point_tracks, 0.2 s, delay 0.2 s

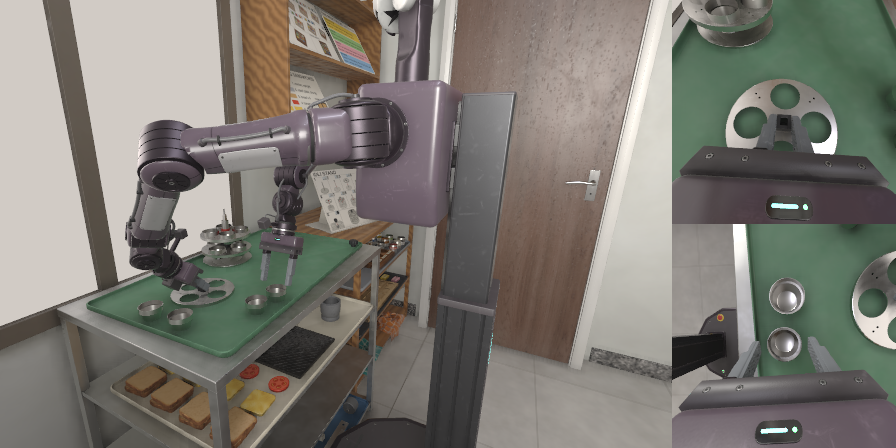R -163 149 937, -15 99 -4, -91 -12 39, 68. L -380 173 971, 29 51 81, 91 12 -41, 21. Base. Camera 464, 1 -96 -27
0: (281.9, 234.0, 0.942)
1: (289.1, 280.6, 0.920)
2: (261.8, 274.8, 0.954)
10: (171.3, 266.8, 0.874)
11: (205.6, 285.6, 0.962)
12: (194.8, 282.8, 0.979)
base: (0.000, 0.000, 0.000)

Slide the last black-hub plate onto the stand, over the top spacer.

0: (281.9, 234.0, 0.942)
1: (289.0, 280.6, 0.920)
2: (261.8, 274.8, 0.954)
10: (170.9, 263.8, 0.872)
11: (204.2, 282.7, 0.963)
12: (195.5, 280.4, 0.976)
